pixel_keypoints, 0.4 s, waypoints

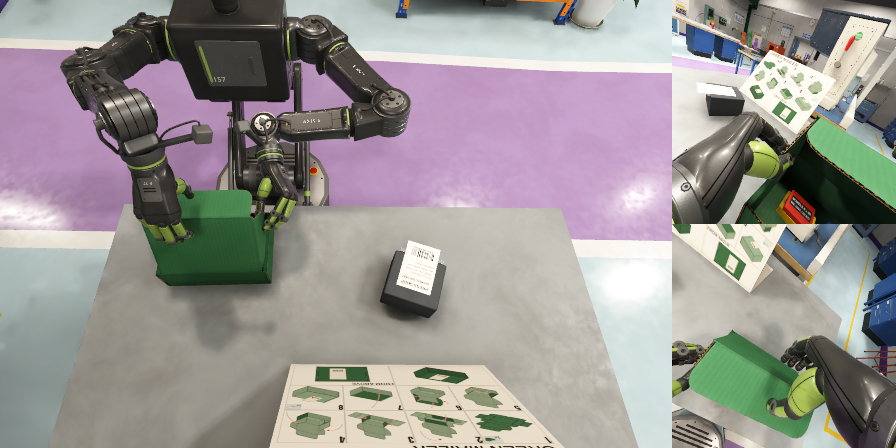R -286 -20 713, 1 19 98, 1 98 -19, 60, tips 15 9 124, 21 84 125, 4 85 125, -12 85 122, -27 87 110. L -159 -2 813, -41 91 3, -84 -39 36, 0, tips 20 -42 123, 19 -56 127, 5 -53 126, -12 -43 120, -28 -49 109. Base. Camera 1657, 2 -46 -89

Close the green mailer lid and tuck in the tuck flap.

R343480559365464548365527554t500501500m500500500r500500499l500499500 L449425502424496504431501504t497479491i501521491m500510494r500500500l500500500 B500500500
